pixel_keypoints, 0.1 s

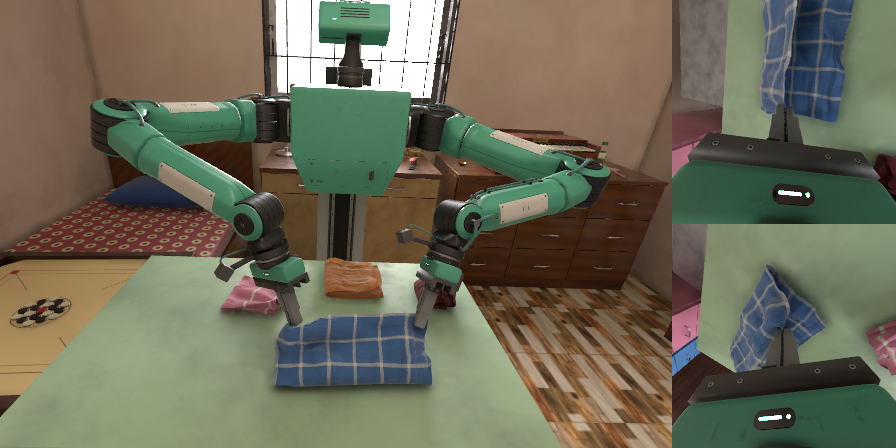R -80 179 696, 27 93 26, -70 0 71, 2. L 163 186 707, -35 94 2, -1 -3 100, 2. Base. Camera 1320, 4 -91 -40

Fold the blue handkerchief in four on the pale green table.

R439557529461641527455640520 L600557531579641519581644528 B500500500
